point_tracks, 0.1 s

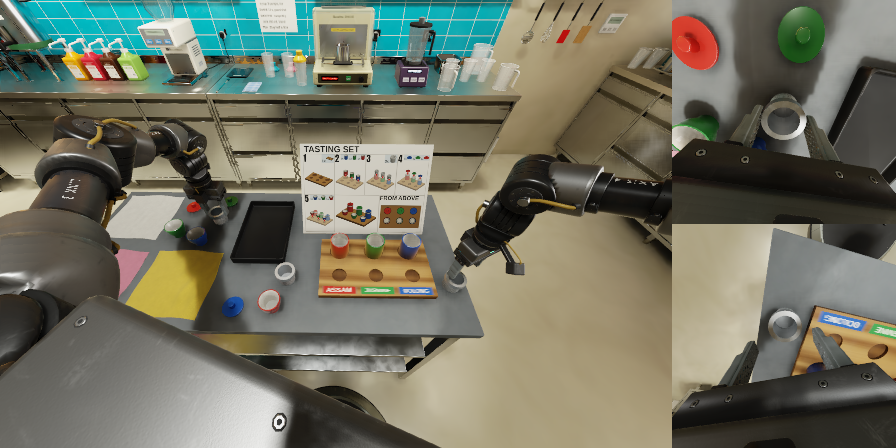R 342 115 624, 0 66 75, -90 32 -28, 76. L -426 -46 838, 1 66 75, 100 4 -5, 57. Base. Head 20 49. Camera 653, 0 -66 -75
0: (485.5, 239.0, 0.533)
1: (477.1, 259.7, 0.637)
2: (449.9, 273.3, 0.610)
10: (201.1, 183.7, 0.749)
11: (226.2, 210.6, 0.837)
12: (205.3, 209.8, 0.840)
base: (0.000, 0.000, 0.000)
head: (0.349, 0.851)

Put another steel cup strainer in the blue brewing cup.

0: (485.2, 239.2, 0.534)
1: (476.9, 259.8, 0.638)
2: (449.7, 273.4, 0.611)
10: (200.2, 182.0, 0.744)
11: (225.1, 209.2, 0.832)
12: (205.0, 208.4, 0.835)
